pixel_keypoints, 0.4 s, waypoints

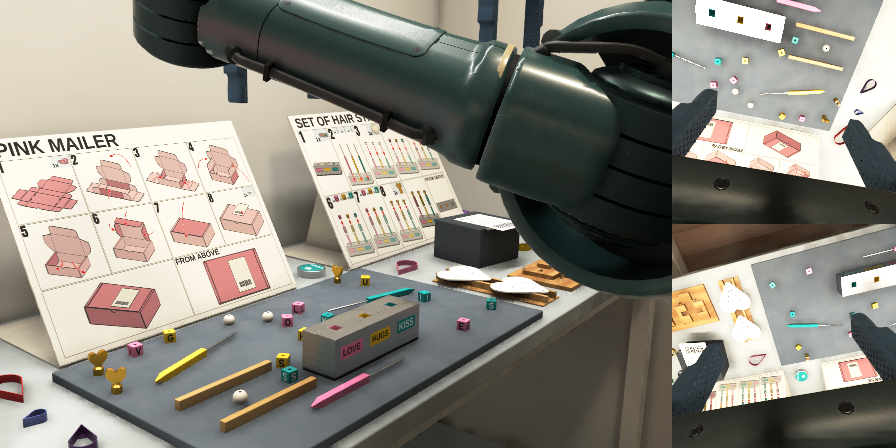R 226 -240 951, -1 98 22, -65 16 -75, 110. L -61 -146 797, -1 98 22, -65 16 -75, 110. Base. Camera 370, 1 -98 -22

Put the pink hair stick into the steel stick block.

R669121508682248491642247530 L450153504419327525483322479 B500500500
